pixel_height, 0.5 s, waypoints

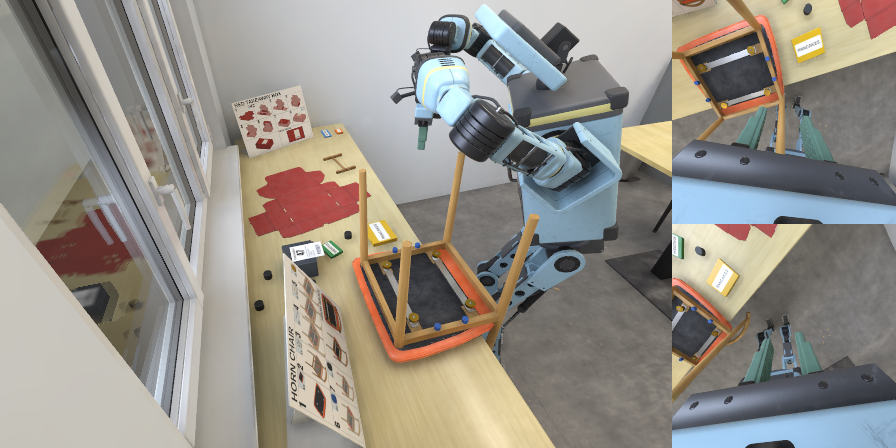R 331 476 1309, 0 100 0, 30 0 95, 32. L 227 490 993, -1 100 0, 28 0 96, 47. Base. Camera 945, -4 62 78, 100 6 0

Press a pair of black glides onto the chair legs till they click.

R434096469 L388184282504500513502
